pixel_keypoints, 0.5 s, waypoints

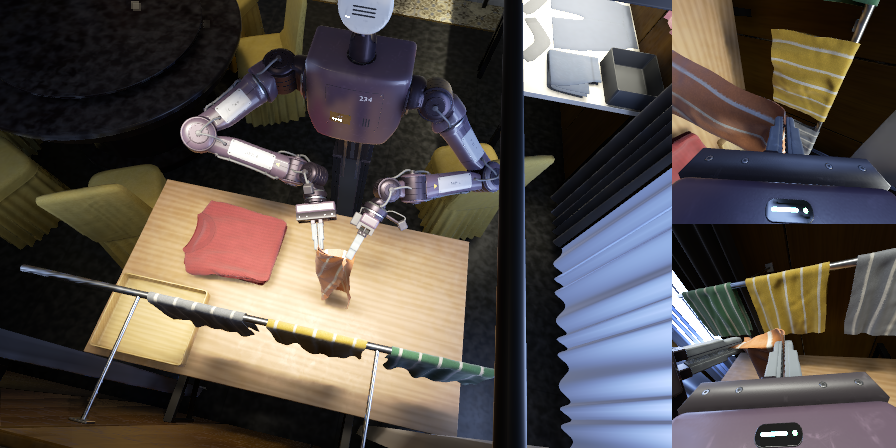R -48 61 1100, 8 98 -20, -99 9 5, 3. L 39 86 1092, -49 87 0, -5 -2 -100, 3. Base. Camera 2265, 4 -45 -89

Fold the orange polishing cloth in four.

R476461532485519534474520534 L530478532509533530510532537 B500500500
